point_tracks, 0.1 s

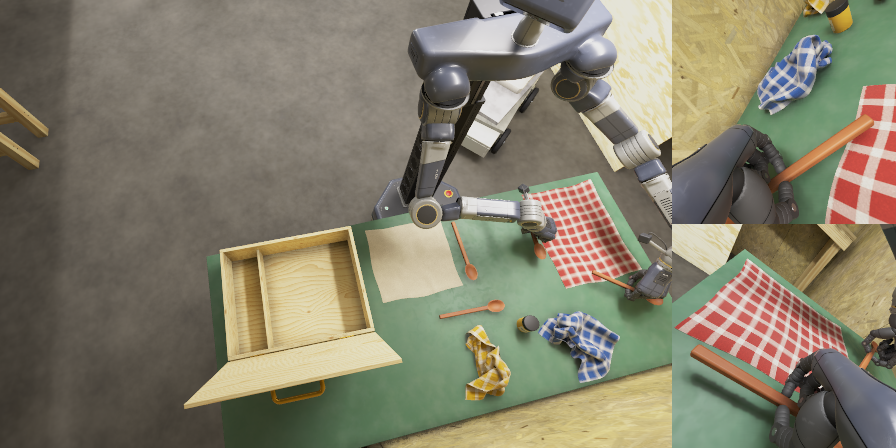R 680 29 1260, 0 39 92, 100 -5 2, 2, tips 18 34 106, 19 58 108, 6 44 65, -10 41 58, -21 41 52. L 952 213 1182, 0 38 92, 46 -82 34, 2, tips 18 -34 106, 19 -58 107, 6 -45 64, -10 -41 58, -22 -41 53. Base. Camera 2060, 0 -39 -92
0: (549.2, 217.5, 1.149)
1: (527.4, 231.6, 1.260)
2: (533.6, 231.2, 1.260)
3: (0.018, 0.034, 0.106)
4: (0.019, 0.058, 0.108)
5: (0.006, 0.044, 0.065)
6: (-0.010, 0.041, 0.058)
7: (-0.021, 0.041, 0.052)
10: (656.5, 279.4, 1.071)
11: (627.2, 285.2, 1.186)
12: (625.9, 291.2, 1.178)
13: (0.018, -0.034, 0.106)
14: (0.019, -0.058, 0.107)
15: (0.006, -0.045, 0.064)
16: (-0.010, -0.041, 0.058)
17: (-0.022, -0.041, 0.053)
base: (0.000, 0.000, 0.000)

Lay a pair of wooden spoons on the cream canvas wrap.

0: (549.4, 217.1, 1.144)
1: (527.6, 231.2, 1.255)
2: (533.4, 231.0, 1.255)
3: (0.018, 0.037, 0.105)
4: (0.019, 0.054, 0.106)
10: (657.0, 278.8, 1.068)
11: (627.4, 285.0, 1.182)
12: (626.2, 290.4, 1.176)
13: (0.018, -0.036, 0.105)
14: (0.019, -0.054, 0.106)
17: (-0.021, -0.041, 0.053)
